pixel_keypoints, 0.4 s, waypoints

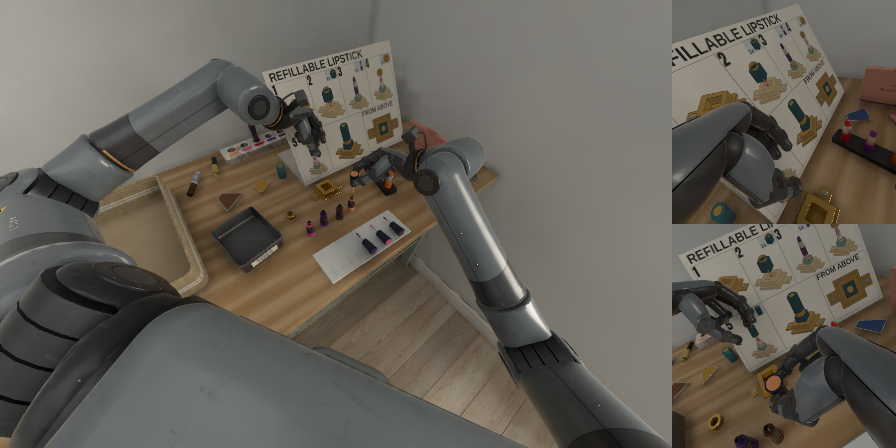R 52 -113 544, -79 40 46, 6 -70 71, 6, tips 16 31 123, 25 61 124, 6 45 64, -14 43 56. L -47 -206 588, 44 55 71, -9 82 -57, 33, tips 17 -22 123, 26 -72 124, 6 -71 124, -13 -40 66. Base. Head 22 54. Camera 490, 0 -59 -81

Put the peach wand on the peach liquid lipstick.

R566392507520433509520427500t502505499i499495499m500500500r500500500 L455318497480392495482371502t500500500i500501500m500500500r500500500 B500500500 E500500
